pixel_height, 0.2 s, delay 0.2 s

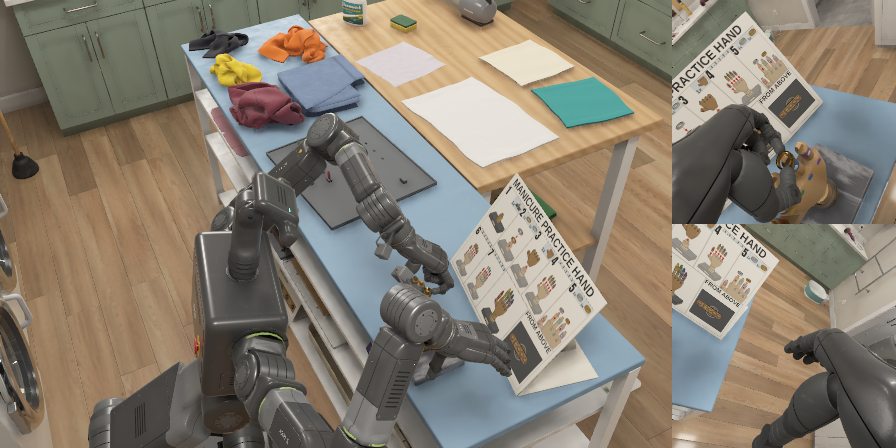R 166 974 683, 0 100 0, 97 0 24, 96, tips 15 -12 123, 21 106 124, 4 106 125, -13 107 122, -28 104 102. L 134 1092 952, -2 99 -14, -99 0 15, 8, tips 18 -30 107, 18 -62 108, 7 -45 66, -10 -43 58, -21 -41 52. Base. Camera 1296, -4 68 73, 100 5 0

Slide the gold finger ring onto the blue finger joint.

R463365322 L426297191500500500492t500498499i501504498m500500500r500500499l500500500 B500500500
